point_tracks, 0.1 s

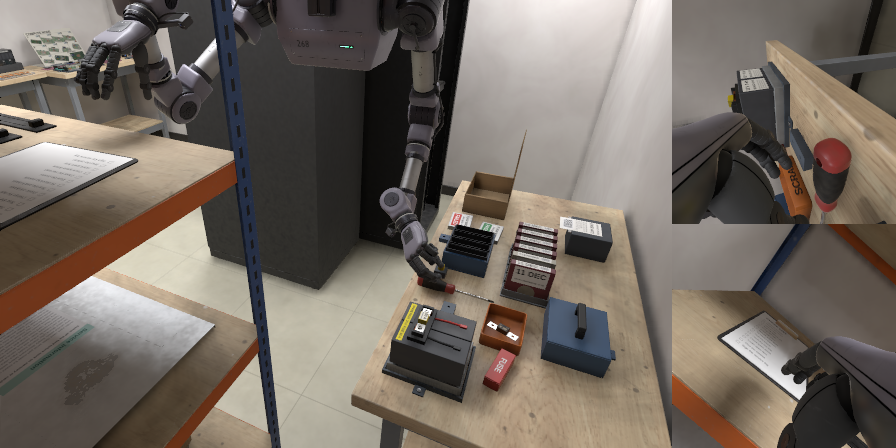R -408 -254 821, -12 95 31, -32 25 -91, 96, tips 15 -12 123, 26 105 124, 5 106 125, -16 106 122, -40 102 103. L 269 124 1130, 77 64 0, 39 -47 79, 47, tips 15 -16 124, 23 -78 125, 5 -78 125, -11 -40 66, -27 -38 60. Base. Camera 755, 0 -85 -52
0: (122.3, 25.0, 0.785)
1: (146.4, 93.1, 0.874)
2: (99.7, 91.5, 0.769)
3: (0.015, -0.012, 0.123)
4: (0.026, 0.105, 0.124)
5: (0.005, 0.106, 0.125)
6: (-0.016, 0.106, 0.122)
7: (-0.040, 0.102, 0.103)
10: (401.4, 240.7, 1.130)
11: (438.5, 262.5, 1.156)
12: (433.4, 276.5, 1.103)
13: (0.015, -0.016, 0.124)
14: (0.023, -0.078, 0.125)
15: (0.005, -0.078, 0.125)
16: (-0.011, -0.040, 0.066)
17: (-0.027, -0.038, 0.060)
base: (0.000, 0.000, 0.000)

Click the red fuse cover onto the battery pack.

0: (122.2, 24.9, 0.784)
1: (146.3, 93.0, 0.874)
2: (99.6, 91.4, 0.768)
10: (409.5, 241.6, 1.089)
11: (444.6, 264.7, 1.127)
12: (442.7, 278.7, 1.071)
14: (0.023, -0.077, 0.125)
16: (-0.012, -0.041, 0.065)
